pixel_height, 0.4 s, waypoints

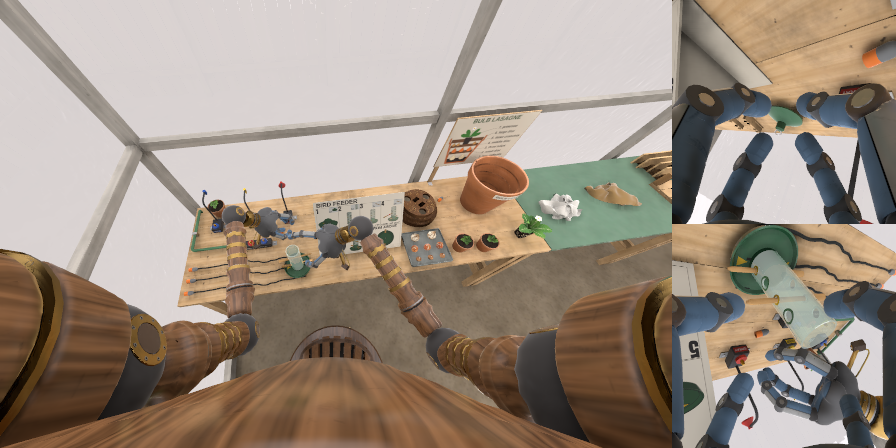R -96 853 399, -63 77 10, -75 -64 19, 146, tips 0 -60 179, 60 0 179, 0 106 179, -60 0 179. L -237 926 552, 51 80 32, -76 59 -27, 39, tips 0 29 179, 30 0 179, 0 -30 179, -30 0 179. Base. Camera 1061, 0 85 52, 100 0 0

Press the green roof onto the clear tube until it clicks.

R328249219499499500494t500500500i500500500m500493500r500500500 L299212134494478498499t500500500i500500500m500500500r500500500 B500500500
